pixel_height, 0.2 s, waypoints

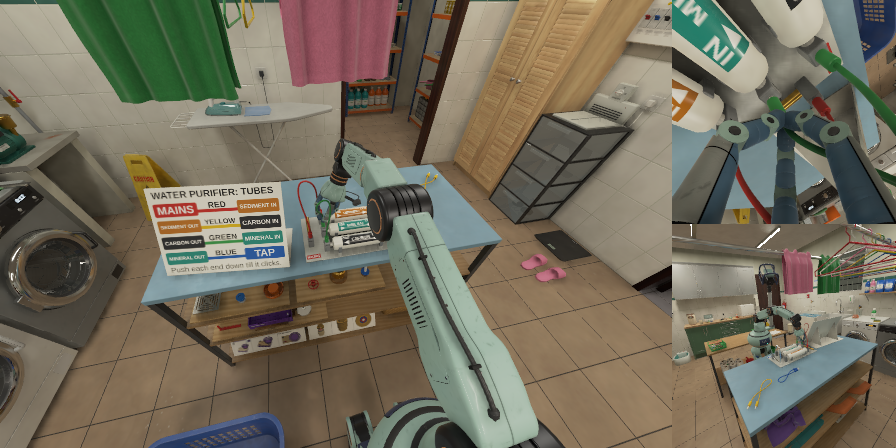R -44 581 596, -33 91 -23, -76 -40 -51, 1, tips 0 -6 148, 4 4 147, -11 9 148. Base. Head -12 46. Camera 686, 0 72 70, 100 0 0

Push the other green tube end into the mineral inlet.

R323220089500500499511t500518489i481488485m523485485 B501500500
